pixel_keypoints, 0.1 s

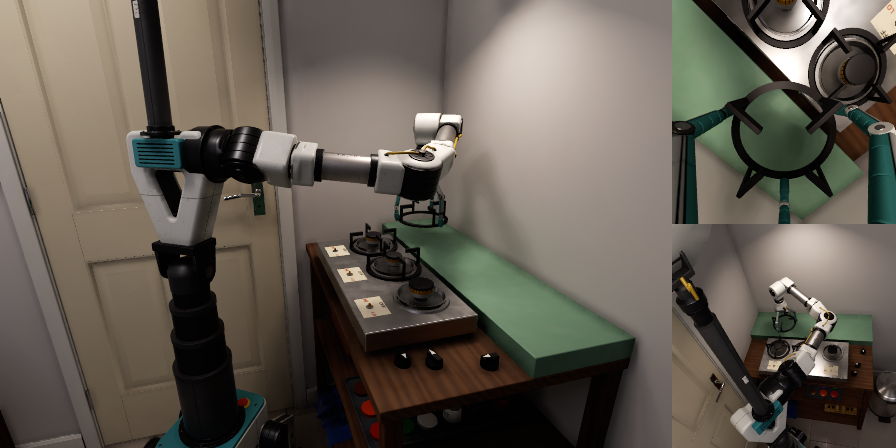R 287 -23 1235, 3 94 33, -47 -28 84, 152, tips 0 -83 199, 72 42 199, -71 42 199. Base. Camera 1335, -3 -95 -32

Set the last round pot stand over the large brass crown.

R587441451602507455569486450t500527503i466481503m533479503 B500500500
